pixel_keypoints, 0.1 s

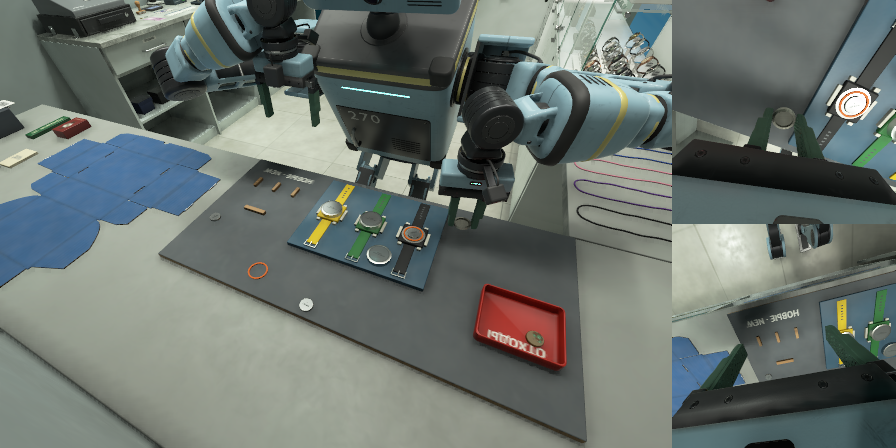R -98 -239 681, 5 70 71, 89 28 -35, 110. L 246 -8 599, 9 71 70, -96 -13 26, 31. Base. Camera 493, -5 -70 -71

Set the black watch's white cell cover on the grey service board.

R445248500 L650424496620495500645504496 B500500500
